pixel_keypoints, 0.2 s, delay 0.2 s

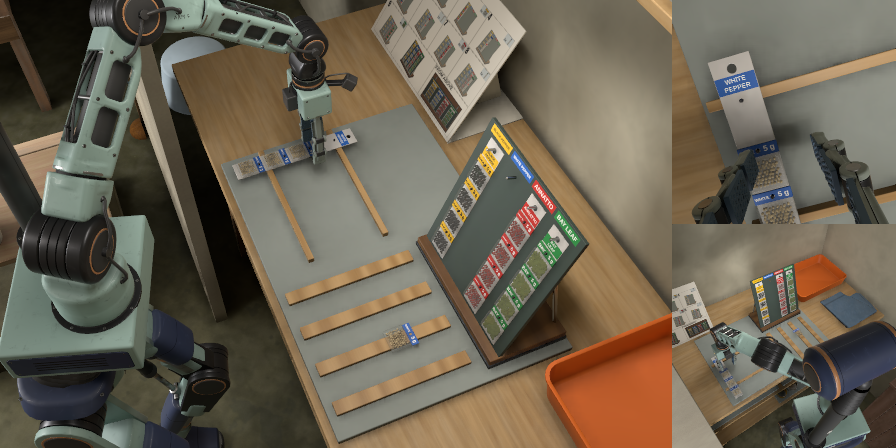R -48 -169 1663, 2 60 80, 37 74 -57, 57. Base. Camera 1303, -3 -60 -80

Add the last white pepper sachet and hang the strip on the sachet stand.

R492362460487403463501443462 B500500500
